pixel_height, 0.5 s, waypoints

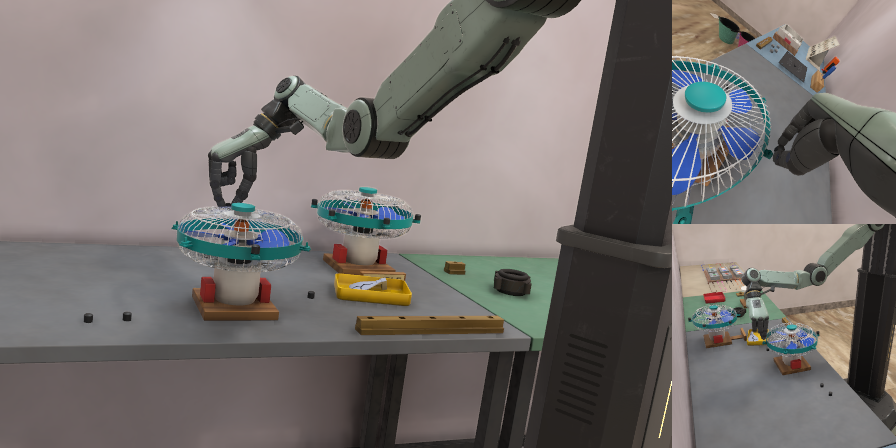R -194 276 1499, 0 100 0, -96 0 -28, 2, tips 19 41 148, 22 71 151, 8 54 78, -13 51 69. Base. Camera 466, 2 20 98, 99 -12 0

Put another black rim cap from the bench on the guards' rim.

R230203185498500503498t501505499i500494498m500499500r500500500 B500500500
